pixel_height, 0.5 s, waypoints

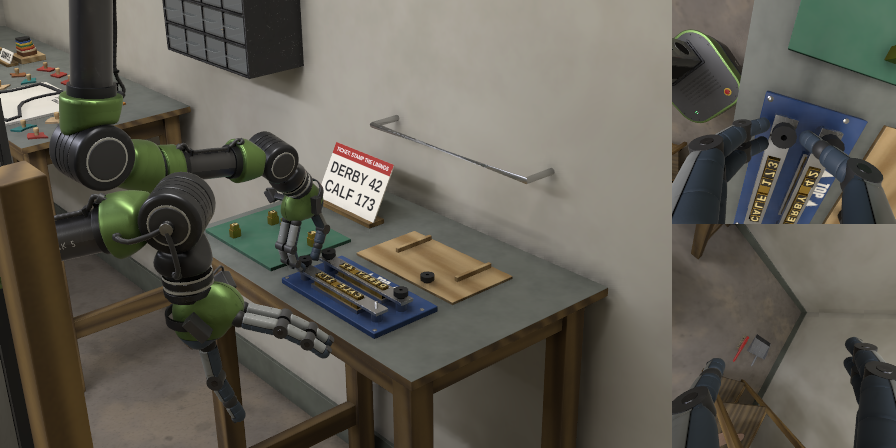R -99 659 1032, 67 74 -8, 74 -67 -9, 126, tips 0 -75 146, 12 74 147, -12 74 147. L -94 840 1725, 0 100 0, 66 0 75, 32, tips 0 26 145, 12 -24 146, -12 -24 146. Base. Camera 888, -2 41 91, 100 4 0

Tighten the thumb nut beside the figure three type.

R276376229i500500500m500500500 L304256050499402500501t500500500i500499500m500500500 B500500500
